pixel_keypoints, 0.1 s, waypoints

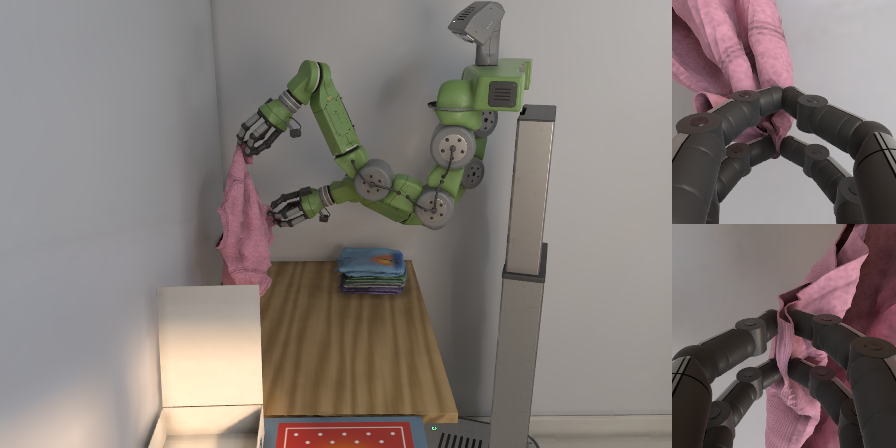R -178 -27 1840, -92 32 21, 9 71 -70, 0, tips 19 -7 148, 18 8 148, -18 8 148, -18 -7 148. L -236 -203 1648, -71 68 18, -39 -18 -90, 0, tips 19 3 147, 18 -6 148, -18 -11 145, -18 4 146. Base. Camera 910, -1 -94 -33

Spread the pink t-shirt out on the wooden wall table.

R475455504439475503440482504t500530480i500458470m500458471r500542469 L441337494407382495412387494t500473483i500541470m500535478r500466475 B499500500
